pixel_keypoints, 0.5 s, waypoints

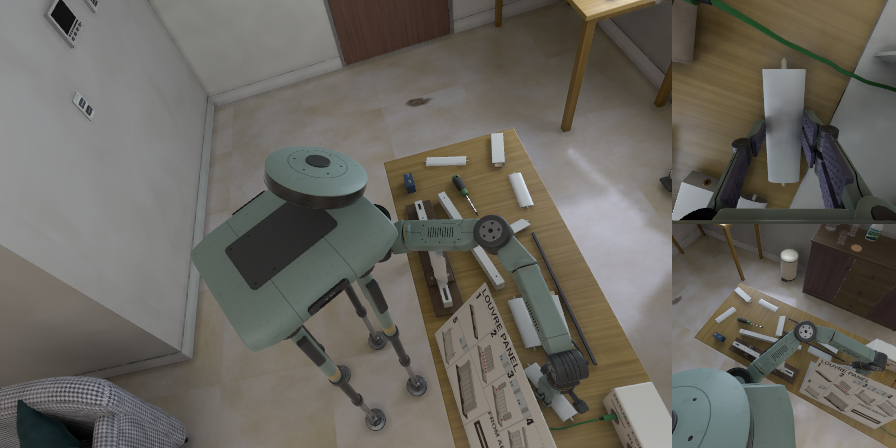R 597 466 1188, 26 56 79, -87 49 -6, 45. Base. Camera 2170, -26 -56 -79

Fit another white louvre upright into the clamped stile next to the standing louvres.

R721726488721738489707751490 B499500500
